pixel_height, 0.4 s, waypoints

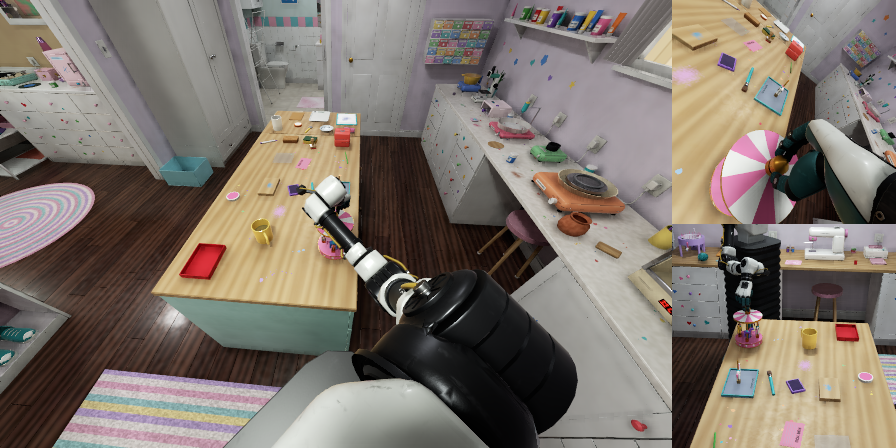R -5 601 620, 1 100 -1, 20 0 98, 20, tips 16 27 124, 24 62 125, 7 62 125, -10 41 60, -21 40 55. Base. Head -44 47. Camera 803, 0 73 69, 100 0 0

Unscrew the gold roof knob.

R333213203500401501485t500515496i499493497m499492497r500501497l500501497 B500500500
